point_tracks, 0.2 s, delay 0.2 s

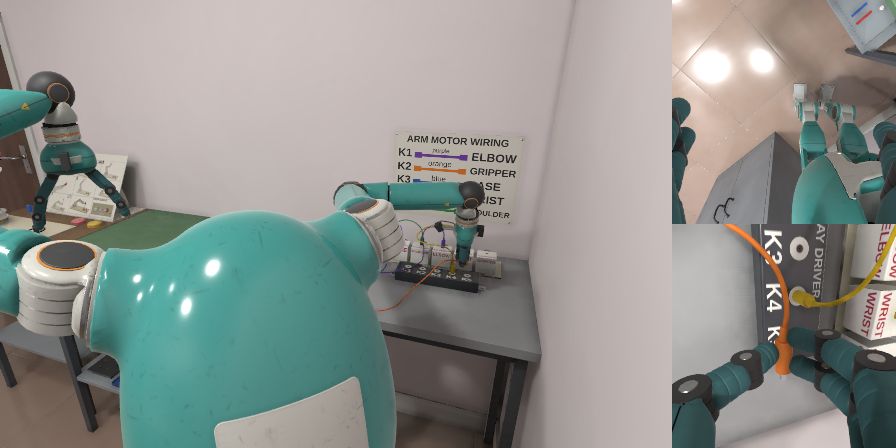R 367 103 1176, 13 75 65, 27 -66 70, 5, tips 0 -12 145, 12 10 146, -12 11 146. L -507 -18 812, 1 93 37, 91 -16 39, 126, tips 0 75 145, 12 -74 147, -12 -74 147. Base. Camera 1453, -1 -93 -36
0: (464.9, 227.8, 1.098)
1: (461.2, 261.6, 1.168)
2: (461.7, 255.3, 1.185)
3: (0.000, -0.012, 0.145)
4: (0.012, 0.010, 0.146)
5: (-0.012, 0.011, 0.146)
10: (66.7, 154.7, 0.768)
11: (122.4, 208.6, 0.841)
12: (38.6, 220.1, 0.784)
13: (0.000, 0.075, 0.145)
14: (0.012, -0.074, 0.147)
15: (-0.012, -0.074, 0.147)
base: (0.000, 0.000, 0.000)

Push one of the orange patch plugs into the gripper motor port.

0: (463.6, 241.8, 1.112)
1: (460.2, 273.7, 1.183)
2: (460.4, 268.6, 1.197)
3: (0.000, 0.003, 0.138)
4: (0.012, -0.002, 0.141)
5: (-0.012, -0.001, 0.141)
10: (66.8, 154.8, 0.768)
11: (122.5, 208.7, 0.841)
12: (38.7, 220.1, 0.784)
base: (0.000, 0.000, -0.001)
